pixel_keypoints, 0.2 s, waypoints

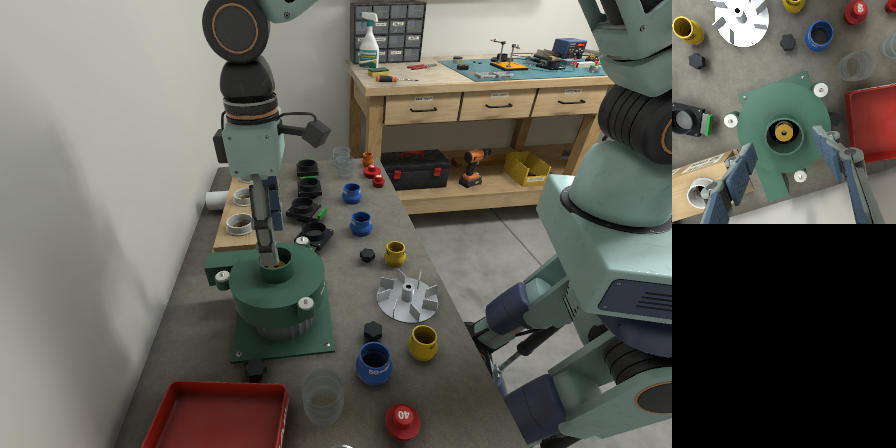R -98 18 535, 2 82 57, 5 57 -82, 76. Base. Camera 505, -2 -82 -57

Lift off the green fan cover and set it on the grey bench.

R425413507438494505433550506 B500500500
